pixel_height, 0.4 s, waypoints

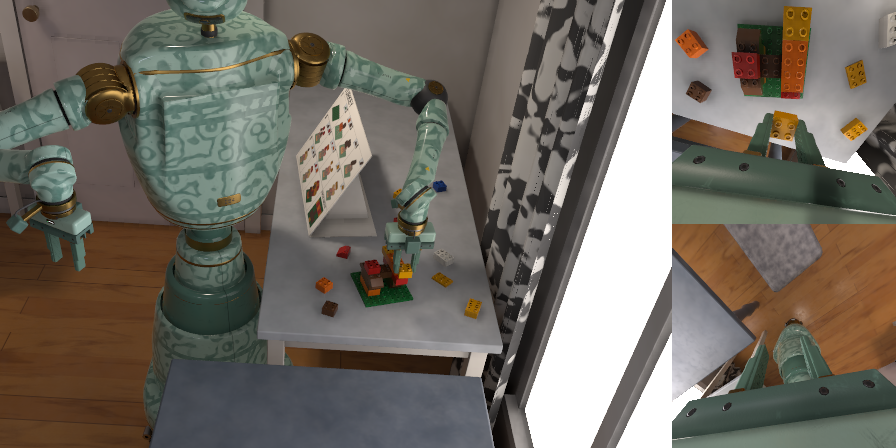R -454 955 1113, 0 100 0, -91 0 42, 45. L 249 1144 1372, 0 100 0, 99 0 11, 30. Base. Camera 1265, 4 60 80, 100 -7 0

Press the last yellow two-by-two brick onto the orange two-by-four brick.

R067258310500500500500 L404262116501480500490 B500500500
